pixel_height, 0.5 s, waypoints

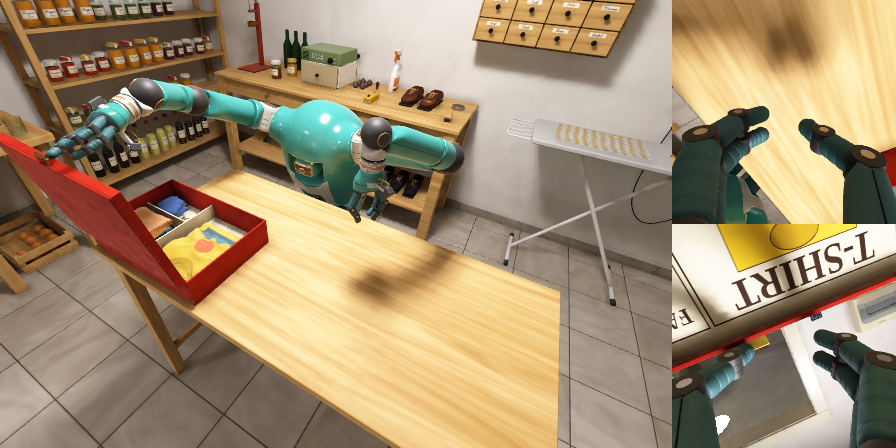R -513 302 566, -31 19 -93, 88 -32 -35, 57, tips 0 -38 145, 12 36 146, -12 36 147. L 105 520 682, 0 100 1, -87 1 -49, 28, tips 0 23 145, 12 -22 147, -12 -22 147. Base. Camera 714, 3 63 78, 100 -5 0

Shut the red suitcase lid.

R068148412501501498501t500498501i500500500m500500499 L364215194500500500499t500500500i500500500m500500500 B500500500
